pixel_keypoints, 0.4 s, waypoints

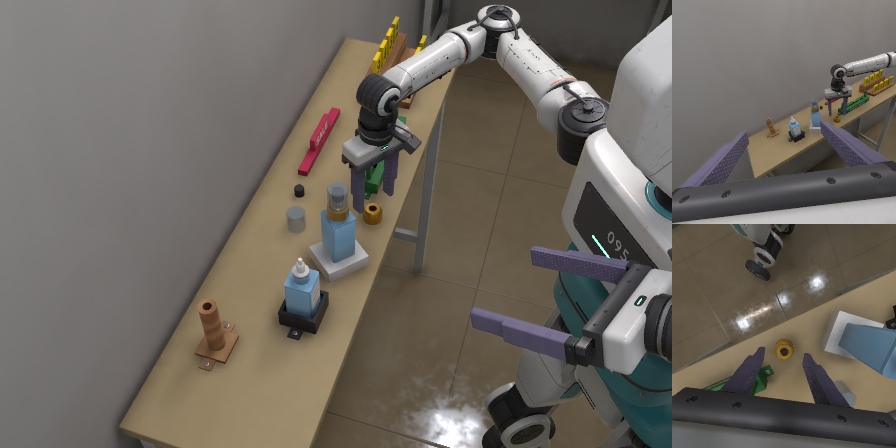R 76 -55 1424, 1 67 75, -79 46 -40, 67. L 212 76 838, -72 -16 68, 66 -49 58, 128. Camera 1088, -1 -67 -75

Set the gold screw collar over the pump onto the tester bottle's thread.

R537419526551467523519496524 L773629500705545500642645500
